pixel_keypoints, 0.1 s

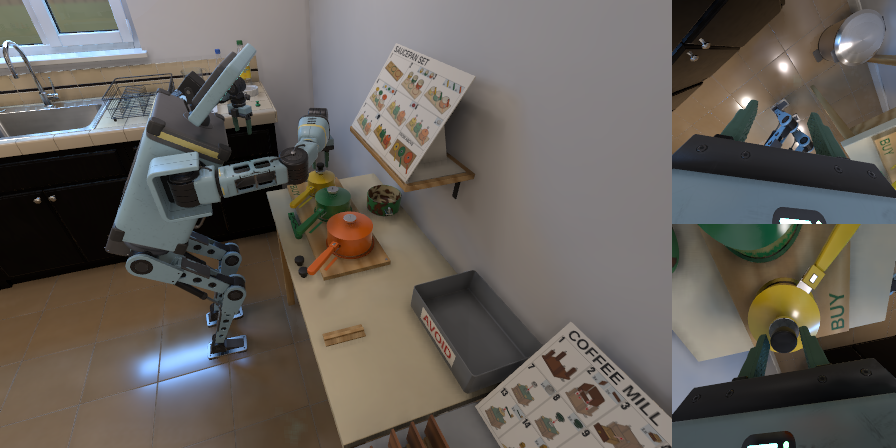R -67 -251 1464, 1 79 61, -96 18 -22, 43. L -453 -460 1680, 0 79 62, 86 31 -40, 70. Base. Camera 1602, -1 -79 -62

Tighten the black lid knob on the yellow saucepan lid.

R482371500489407507478414493 L403322500 B500500500
